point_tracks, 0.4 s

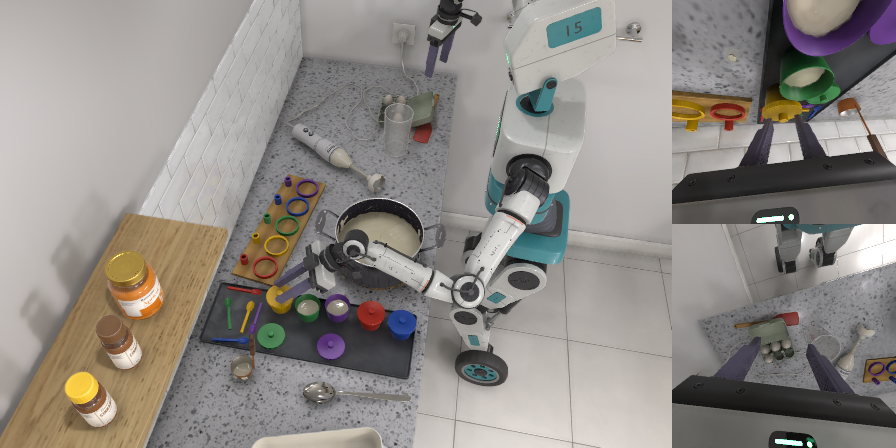R 317 -501 1863, -6 60 80, -58 63 -52, 85. L -148 179 1579, -76 50 42, 15 76 -63, 40. Base. Camera 2320, -1 -63 -77
0: (443.2, 31.7, 1.767)
1: (443.5, 56.3, 1.890)
2: (427.2, 72.7, 1.835)
10: (313.1, 269.2, 1.528)
11: (280.6, 299.4, 1.559)
12: (278.7, 280.7, 1.598)
base: (0.000, 0.000, 0.000)

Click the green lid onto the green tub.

0: (443.1, 31.9, 1.767)
1: (443.5, 56.5, 1.890)
2: (427.2, 72.8, 1.836)
10: (311.1, 268.1, 1.509)
11: (278.8, 298.8, 1.542)
12: (276.9, 279.8, 1.580)
